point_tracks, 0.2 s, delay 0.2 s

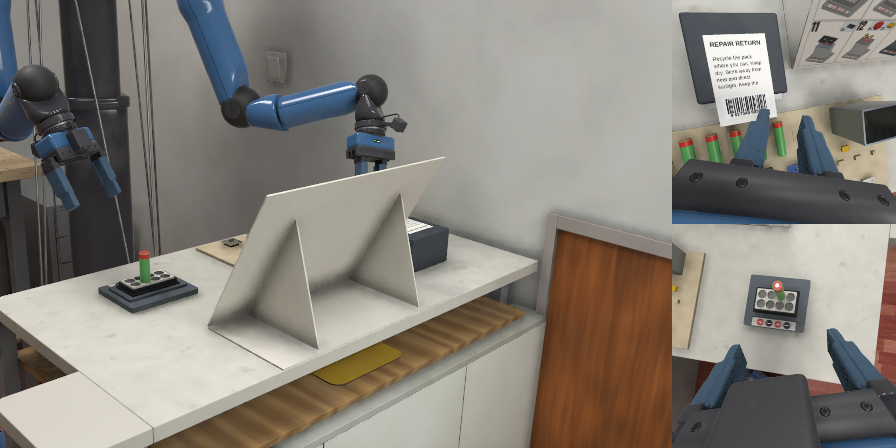R -442 -51 1373, 45 89 3, -46 26 -85, 94. L 74 -66 1610, -1 99 -14, -87 -8 -48, 33. Base. Camera 562, 4 -95 -31
0: (60.9, 135.6, 1.369)
1: (113.6, 187.9, 1.422)
2: (67.6, 202.3, 1.325)
10: (369.7, 137.0, 1.628)
11: (358.9, 190.6, 1.598)
12: (380.1, 193.1, 1.623)
base: (0.000, 0.000, 0.000)

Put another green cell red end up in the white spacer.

0: (60.9, 135.6, 1.369)
1: (113.6, 187.9, 1.422)
2: (67.5, 202.3, 1.325)
10: (400.9, 145.4, 1.675)
11: (391.7, 200.2, 1.681)
12: (407.9, 197.6, 1.716)
